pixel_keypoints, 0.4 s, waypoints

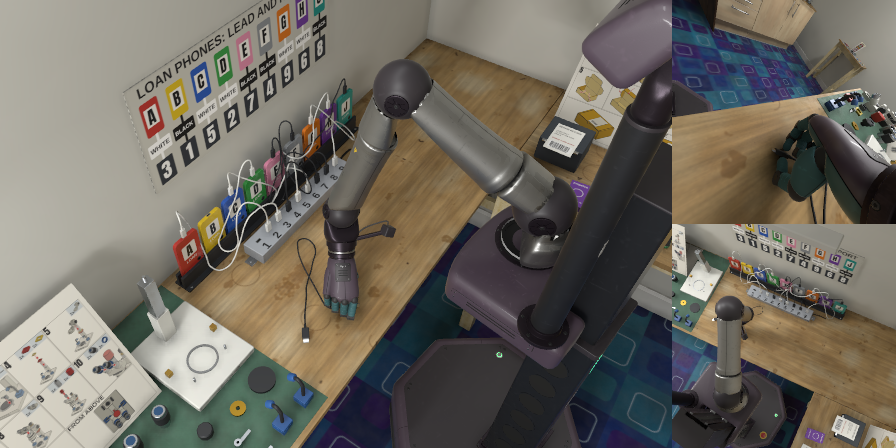R 28 190 1372, 0 65 76, 2 76 -65, 4, tips 18 33 107, 18 60 108, 6 43 74, -10 40 66, -21 39 60. Base. Camera 1168, 0 -65 -76

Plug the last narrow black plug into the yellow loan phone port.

R513572492t500500500i500500500m500500500l500500500
